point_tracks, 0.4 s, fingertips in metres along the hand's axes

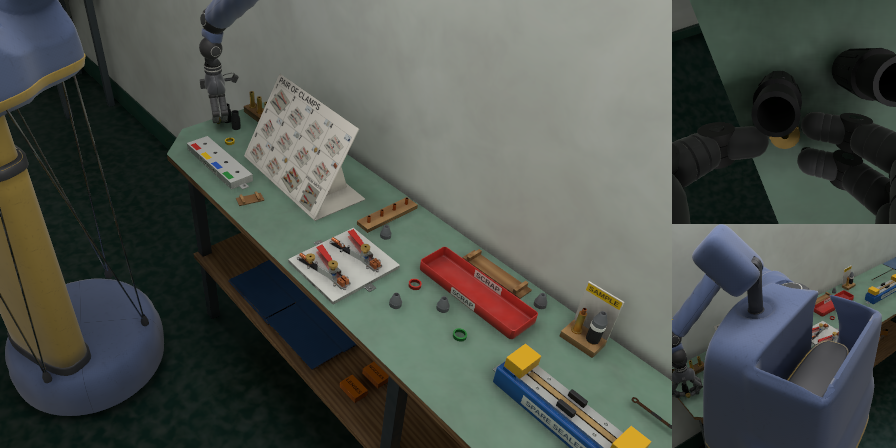R -428 -387 2283, -2 78 62, 32 60 -74, 23, tips 0 -23 159, 15 22 160, -15 22 160. Base. Camera 1163, 2 -78 -63
0: (213.9, 86.0, 2.208)
1: (216.0, 113.6, 2.299)
2: (218.2, 119.2, 2.267)
3 thumb: (0.000, -0.023, 0.159)
4 index: (0.015, 0.022, 0.160)
5 middle: (-0.015, 0.022, 0.160)
base: (0.000, 0.000, 0.000)

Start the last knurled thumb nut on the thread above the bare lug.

0: (214.0, 87.8, 2.211)
1: (216.1, 115.2, 2.302)
2: (218.2, 120.8, 2.271)
4 index: (0.015, 0.022, 0.161)
